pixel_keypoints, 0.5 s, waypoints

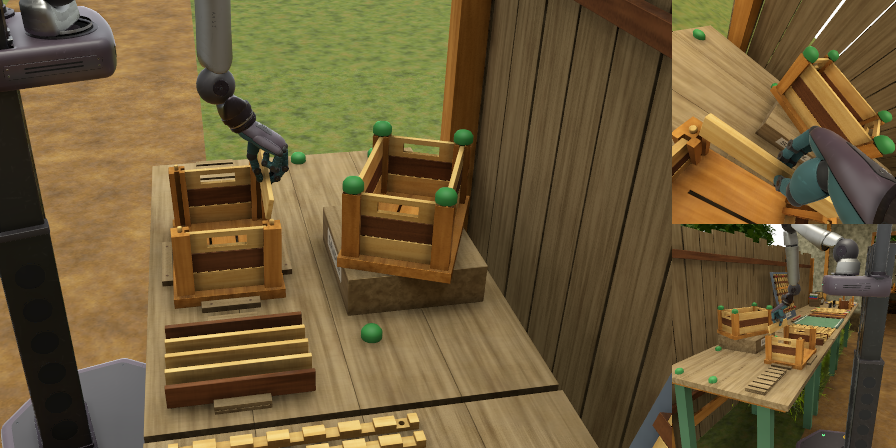R -151 -102 1695, -11 86 49, 98 2 19, 5, tips 14 36 124, 23 56 125, 6 56 125, -10 43 56, -22 42 51. Base. Camera 977, 1 -86 -51

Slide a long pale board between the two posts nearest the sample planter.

R422362502424438505432436503t504519493i498490496m500492495r500499500l500500500 B500500500
